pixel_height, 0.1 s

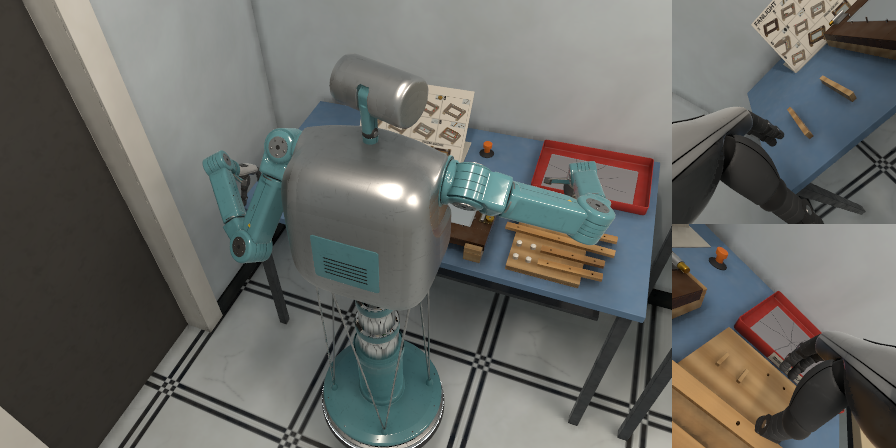R 621 1261 1266, -1 100 0, 42 1 91, 63, tips 15 10 124, 21 88 125, 4 87 125. L -391 1205 1344, 0 100 0, -41 0 -91, 96, tips 15 12 123, 21 -106 124, 4 -106 125. Base. Camera 1401, -7 72 69, 100 9 0

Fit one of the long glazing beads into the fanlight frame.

R569197139500500499490t500504500i500492500m500496500 L252190196 B500500500
